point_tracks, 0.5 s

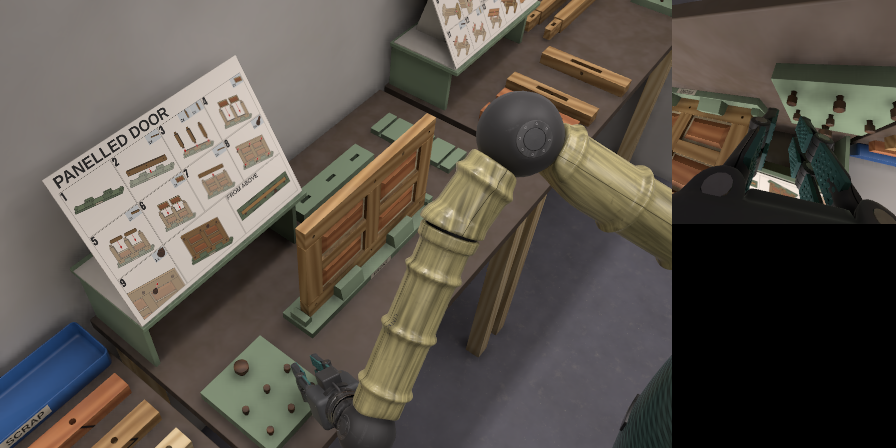R -46 268 1235, -39 -16 90, -88 36 -32, 26. Camera 1187, 0 -66 -75
0: (336.0, 399.8, 1.126)
1: (320.8, 367.7, 1.242)
2: (297.9, 378.8, 1.227)

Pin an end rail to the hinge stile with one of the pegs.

0: (335.9, 399.2, 1.129)
1: (320.8, 367.2, 1.244)
2: (297.9, 378.2, 1.230)
